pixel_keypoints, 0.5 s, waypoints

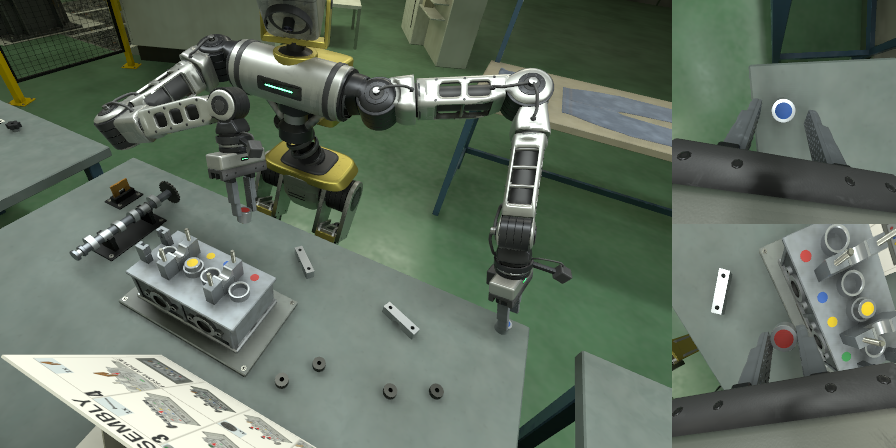R -194 -34 752, 4 93 36, -61 31 -73, 29. L 372 197 766, 17 86 48, -68 45 -58, 50. Base. Camera 681, 9 -73 -68

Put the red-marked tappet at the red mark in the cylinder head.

R379405285406492325391507329 L674568500 B500500500
